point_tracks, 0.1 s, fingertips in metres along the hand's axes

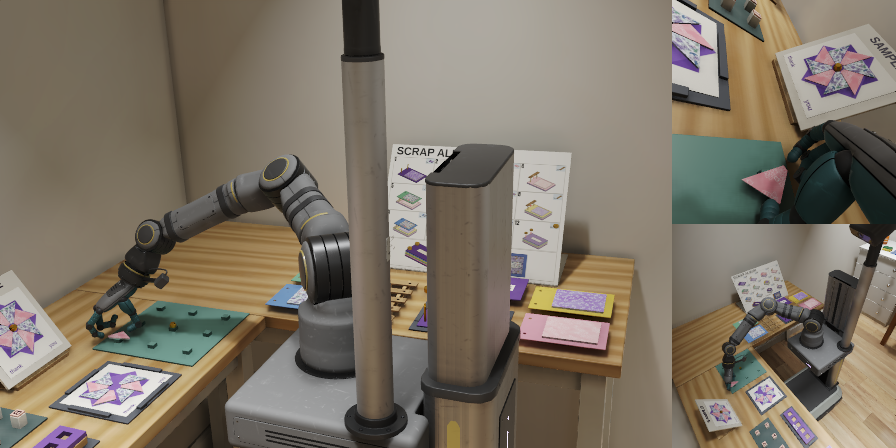R -441 225 1595, 5 94 33, -93 17 -33, 28, tips 13 11 91, 13 67 92, 5 37 62. Base. Camera 734, -5 -94 -34
0: (106.3, 280.1, 1.555)
1: (127.4, 332.3, 1.603)
2: (102.9, 337.5, 1.587)
3 thumb: (0.013, 0.011, 0.091)
4 index: (0.013, 0.067, 0.092)
5 middle: (0.005, 0.037, 0.062)
base: (0.000, 0.000, 0.000)

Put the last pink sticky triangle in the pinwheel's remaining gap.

0: (106.7, 281.7, 1.556)
1: (127.7, 333.9, 1.604)
2: (103.2, 339.1, 1.588)
3 thumb: (0.012, 0.011, 0.091)
4 index: (0.013, 0.067, 0.091)
